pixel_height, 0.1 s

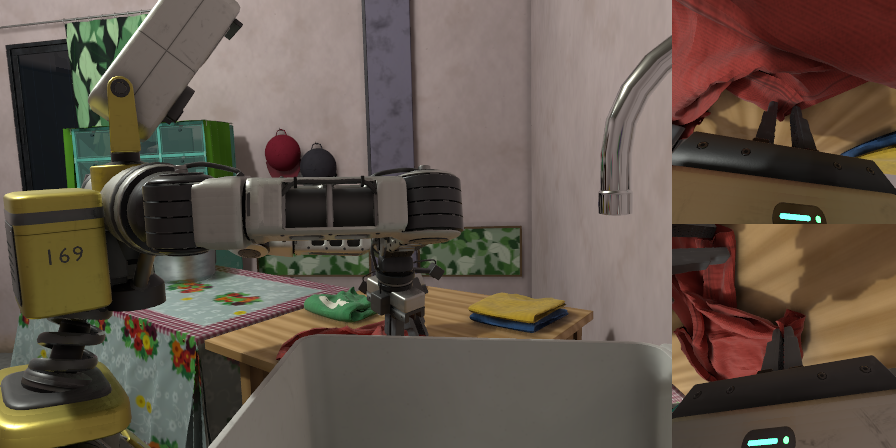R 94 352 995, -3 98 22, 56 19 -81, 4. L 158 382 1125, 30 91 -28, 72 -2 70, 19. Base. Camera 400, -1 12 99, 100 5 0

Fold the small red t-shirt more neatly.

R393342048500500500502 L416336014501500501495 B500500500
